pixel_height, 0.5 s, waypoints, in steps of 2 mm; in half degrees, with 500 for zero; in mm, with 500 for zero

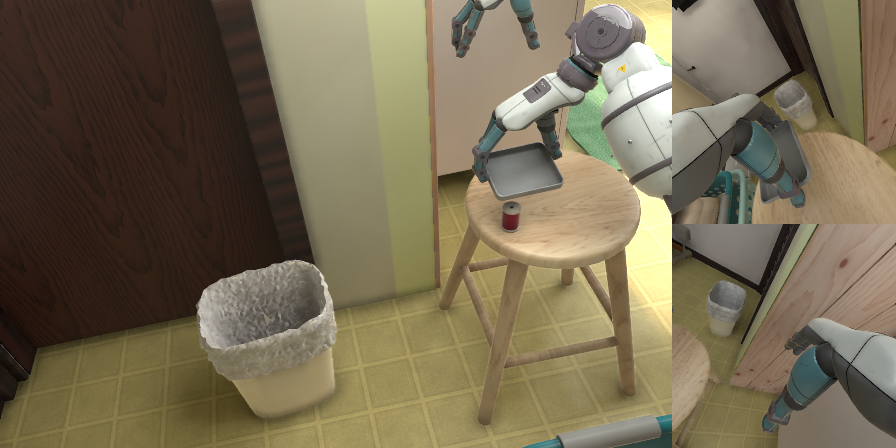R 243 619 1128, 0 100 0, -100 0 9, 119, tips 21 -14 152, 30 130 154, 6 130 155. L 229 692 847, -2 100 1, 98 2 19, 118, tips 21 12 152, 29 -127 154, 5 -126 155. Camera 1281, -10 69 72, 99 14 0

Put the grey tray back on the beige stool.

R496044331500500500500 L556164273480503497485t500476505i500514504m500511501
